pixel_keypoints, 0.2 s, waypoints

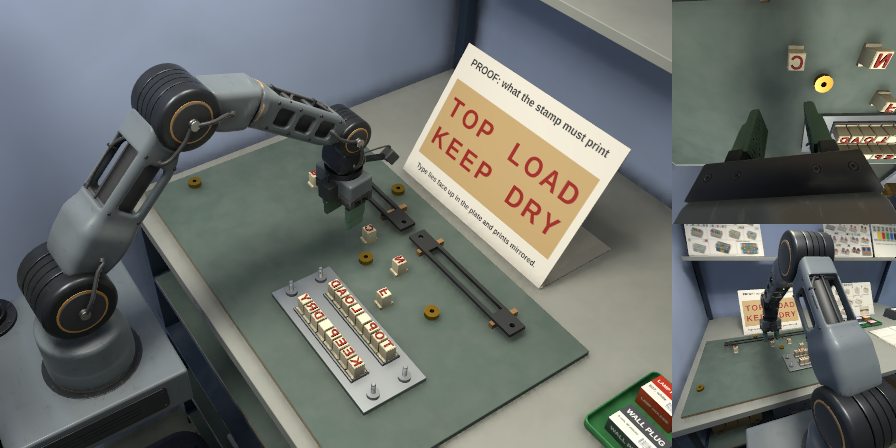R 14 -23 1439, 0 72 69, 67 51 -54, 47. Base. Camera 1070, 0 -73 -69

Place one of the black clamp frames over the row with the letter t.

R516386520499453514531468525 B500500500
